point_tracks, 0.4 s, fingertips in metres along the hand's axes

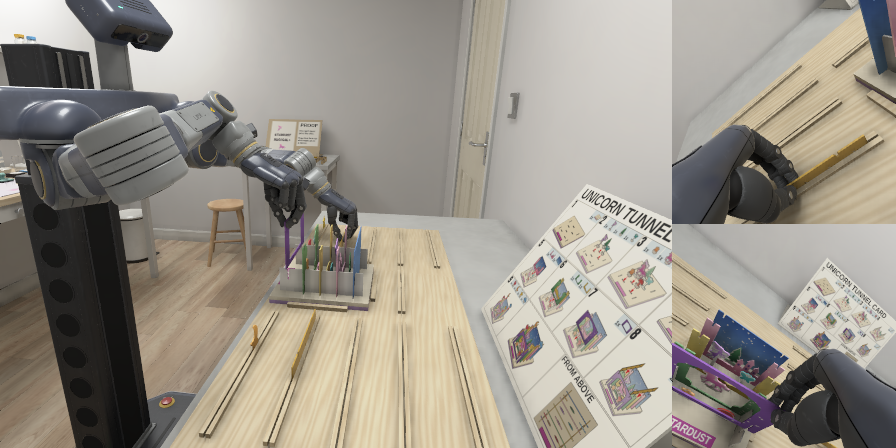R -96 -8 783, 7 95 29, 98 -2 -18, 0, tips 15 40 124, 24 52 125, 6 52 125, -10 42 56, -22 42 51. L 20 37 1124, 4 96 29, -99 0 15, 0, tips 14 -40 124, 23 -52 125, 7 -52 125, -10 -43 56, -22 -42 51. Base. Camera 1197, 1 -96 -29
0: (279.1, 157.9, 0.748)
1: (281.3, 219.1, 0.785)
2: (291.1, 218.9, 0.782)
3 thumb: (0.015, 0.040, 0.124)
4 index: (0.024, 0.052, 0.125)
5 middle: (0.006, 0.052, 0.125)
6 ring: (-0.010, 0.042, 0.056)
7 little: (-0.022, 0.042, 0.051)
10: (340.4, 194.5, 1.089)
11: (338.6, 236.0, 1.125)
12: (345.7, 236.1, 1.122)
13 thumb: (0.014, -0.040, 0.124)
14 index: (0.023, -0.052, 0.125)
15 middle: (0.007, -0.052, 0.125)
16 ring: (-0.010, -0.043, 0.056)
17 little: (-0.022, -0.042, 0.051)
base: (0.000, 0.000, 0.000)

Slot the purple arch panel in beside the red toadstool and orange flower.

0: (279.3, 167.9, 0.753)
1: (281.4, 228.2, 0.791)
2: (291.1, 228.0, 0.787)
3 thumb: (0.016, 0.052, 0.120)
4 index: (0.022, 0.045, 0.123)
5 middle: (0.006, 0.048, 0.123)
6 ring: (-0.010, 0.042, 0.057)
7 little: (-0.021, 0.042, 0.051)
10: (340.4, 194.5, 1.089)
11: (338.5, 236.1, 1.125)
12: (345.7, 236.1, 1.122)
13 thumb: (0.013, -0.050, 0.120)
14 index: (0.022, -0.048, 0.123)
15 middle: (0.006, -0.044, 0.122)
16 ring: (-0.010, -0.043, 0.055)
17 little: (-0.021, -0.041, 0.051)
